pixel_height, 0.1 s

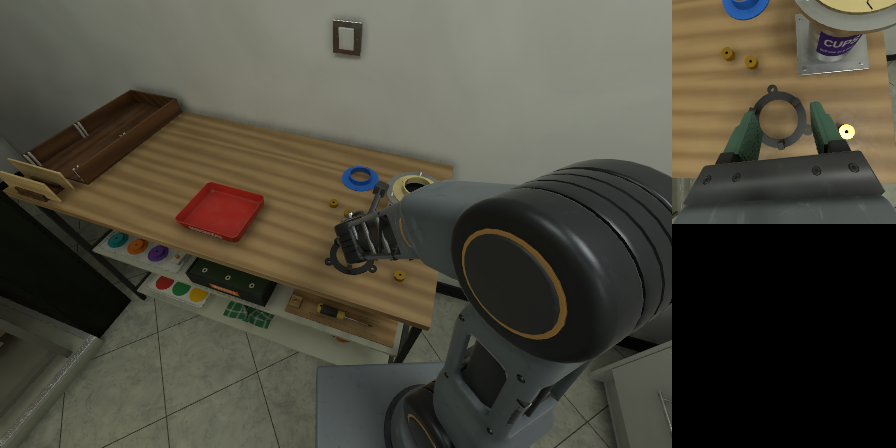R 68 542 428, 15 74 65, 97 1 -24, 60. Base. Head -2 50. Camera 661, 0 77 64, 100 0 0

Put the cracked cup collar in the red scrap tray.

R375212162502505499528 B500500500 E501500
